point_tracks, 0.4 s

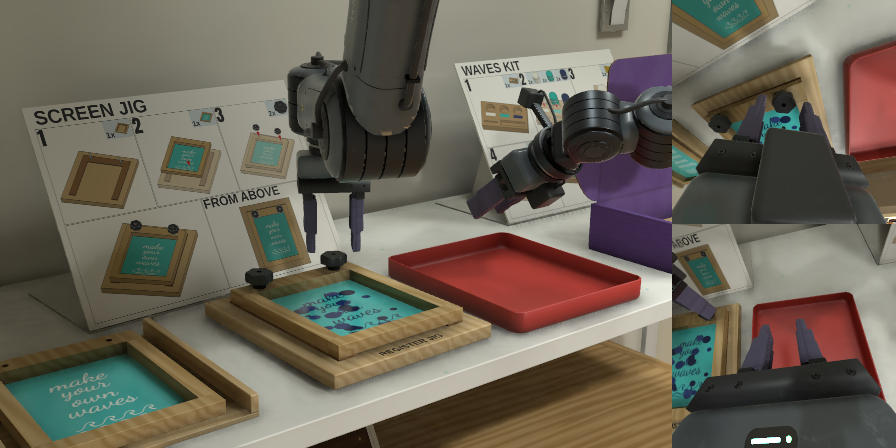R 209 -28 1283, -47 42 78, 80 -17 58, 34. L -4 23 1276, 0 96 28, 100 -2 8, 50. Base. Camera 450, -1 -96 -27
0: (544.6, 160.9, 1.190)
1: (474.0, 205.8, 1.267)
2: (502.1, 199.4, 1.298)
10: (332.0, 153.3, 1.243)
11: (357.8, 239.5, 1.279)
12: (306.7, 240.9, 1.274)
base: (0.000, 0.000, 0.000)

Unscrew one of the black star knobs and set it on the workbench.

0: (544.7, 161.0, 1.190)
1: (474.1, 206.0, 1.267)
2: (502.1, 199.6, 1.298)
10: (332.3, 155.9, 1.244)
11: (350.7, 248.2, 1.253)
12: (315.0, 237.5, 1.301)
